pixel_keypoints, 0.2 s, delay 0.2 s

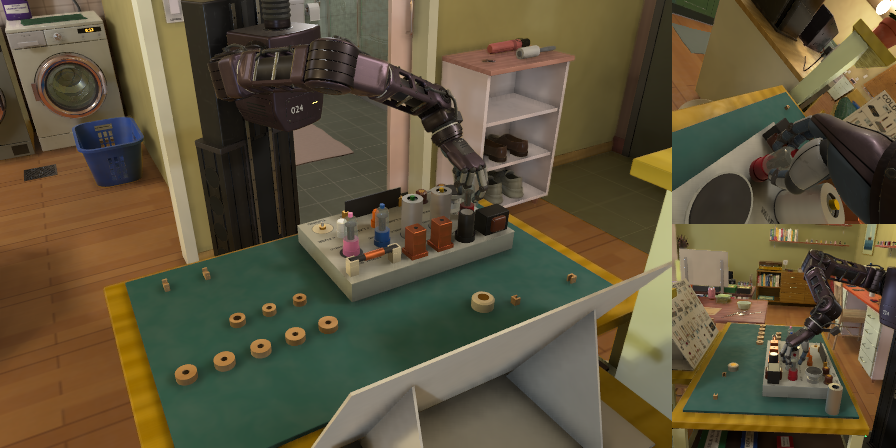R 277 -66 1178, 3 89 46, 66 33 -67, 24, tips 12 22 104, 24 55 104, 4 63 106, -8 36 47, -18 35 43. Base. Camera 640, -4 -87 -49

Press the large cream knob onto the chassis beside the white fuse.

R640350438617430451652445432t501481501i496521500m501512499r500499506l500499504 B500500500
